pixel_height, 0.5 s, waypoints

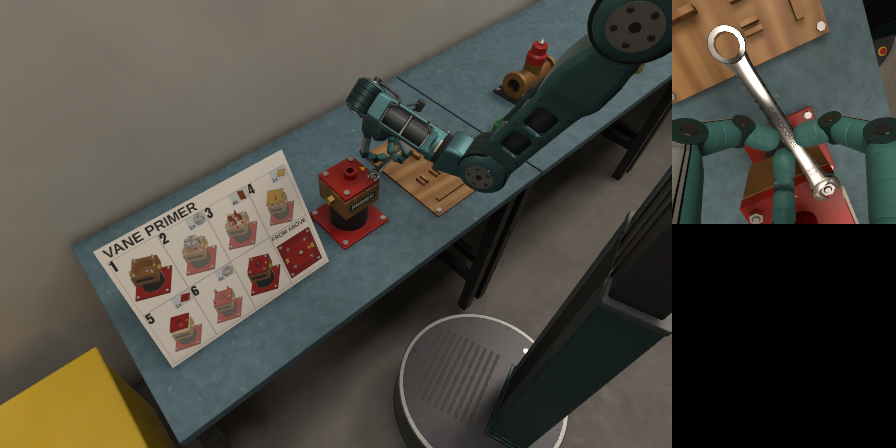R 115 793 827, 22 98 -2, -25 4 -97, 14, tips 0 -13 135, 15 9 137, -12 7 135. Base. Camera 950, -2 78 62, 100 2 0

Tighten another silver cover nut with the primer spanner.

R392159157500514501487t500501500i495497497m502499498 B500500500
